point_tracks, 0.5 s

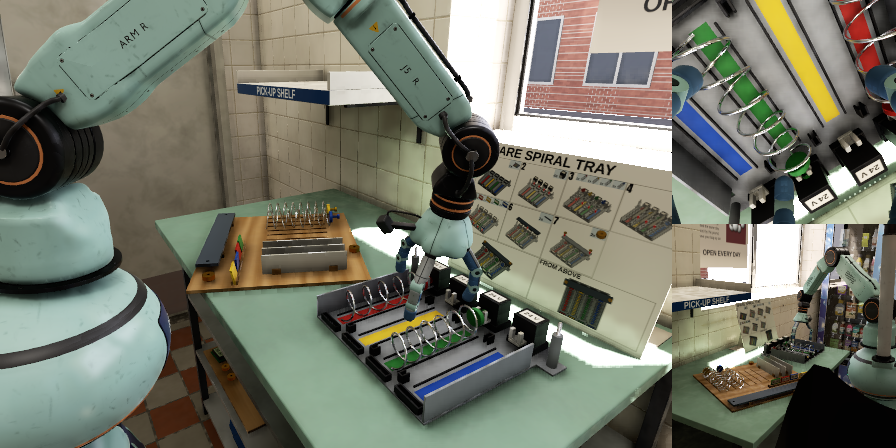R 150 108 695, -11 86 50, 52 -38 77, 123, tips 0 -70 147, 60 35 146, -60 35 146. Base. Camera 451, 0 -94 -35
0: (443.2, 226.5, 0.635)
1: (409.0, 312.0, 0.640)
2: (439.7, 268.7, 0.750)
3: (0.000, -0.070, 0.147)
4: (0.060, 0.035, 0.146)
5: (-0.060, 0.035, 0.146)
base: (0.000, 0.000, 0.000)

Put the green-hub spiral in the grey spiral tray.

0: (433.0, 233.4, 0.654)
1: (407.2, 319.8, 0.651)
2: (435.9, 277.0, 0.763)
3: (0.000, -0.069, 0.147)
